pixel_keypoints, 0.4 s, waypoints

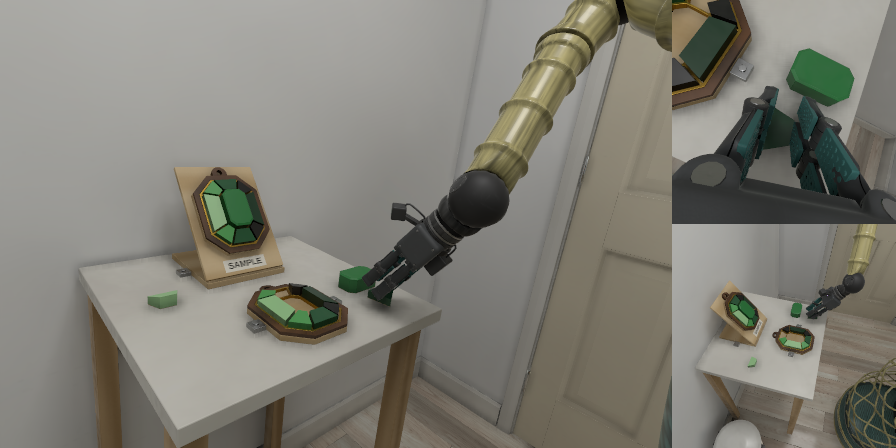R 84 105 712, -57 62 55, 59 -15 79, 24. Base. Camera 325, 11 -96 -26

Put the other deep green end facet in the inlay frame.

R578498468532558501540555471 B500500500
